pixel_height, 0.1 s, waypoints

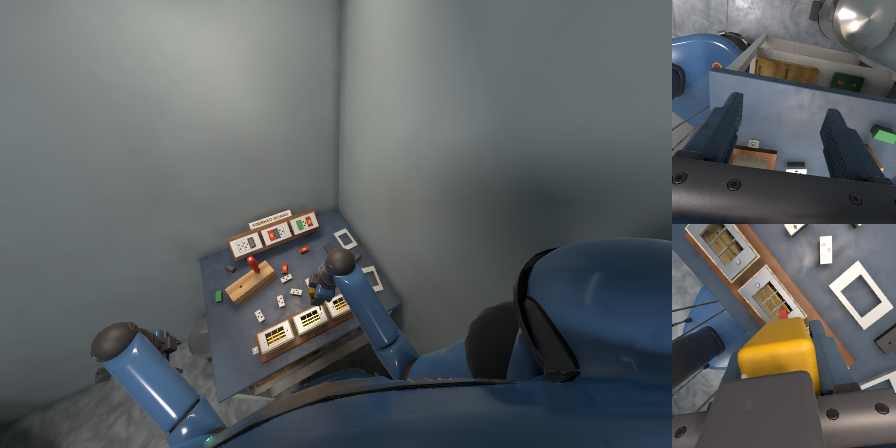R -62 704 280, -33 94 2, 6 0 100, 46. L -471 756 109, 0 100 0, -44 0 90, 72. Base. Camera 932, 0 78 63, 100 0 0

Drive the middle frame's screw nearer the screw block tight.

R316293228500501499490 L174357174500500500500 B500500500
